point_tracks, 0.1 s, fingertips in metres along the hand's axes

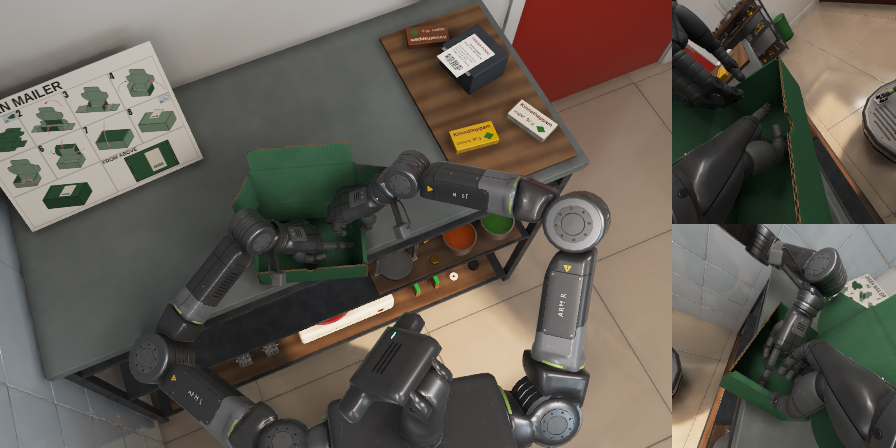R 35 10 1353, 4 40 91, -100 7 1, 27, tips 16 26 124, 21 67 125, 4 67 125, -12 68 122, -27 70 110. L -67 79 1428, -4 44 90, -93 31 -20, 0, tips 32 -83 87, 27 -149 90, 5 -40 64, -10 -38 59, -22 -37 54. Base. Camera 2191, -4 -41 -91
0: (350.8, 202.8, 1.244)
1: (362.9, 226.8, 1.353)
2: (340.7, 228.5, 1.354)
3 thumb: (0.016, 0.026, 0.124)
4 index: (0.021, 0.067, 0.125)
5 middle: (0.004, 0.067, 0.125)
6 ring: (-0.012, 0.068, 0.122)
7 little: (-0.027, 0.070, 0.110)
10: (304.4, 236.2, 1.320)
11: (300.1, 260.5, 1.426)
12: (308.6, 257.6, 1.430)
13 thumb: (0.032, -0.083, 0.087)
14 index: (0.027, -0.149, 0.090)
15 middle: (0.005, -0.040, 0.064)
16 ring: (-0.010, -0.038, 0.059)
17 little: (-0.022, -0.037, 0.054)
base: (0.000, 0.000, 0.000)

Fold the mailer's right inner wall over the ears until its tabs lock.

0: (351.1, 205.0, 1.254)
1: (362.6, 229.0, 1.363)
2: (341.2, 230.6, 1.363)
3 thumb: (0.015, 0.027, 0.125)
5 middle: (0.005, 0.067, 0.125)
7 little: (-0.027, 0.069, 0.110)
10: (308.7, 235.4, 1.319)
11: (304.0, 259.8, 1.425)
12: (312.5, 256.8, 1.429)
14 index: (0.028, -0.151, 0.087)
17 little: (-0.022, -0.038, 0.055)
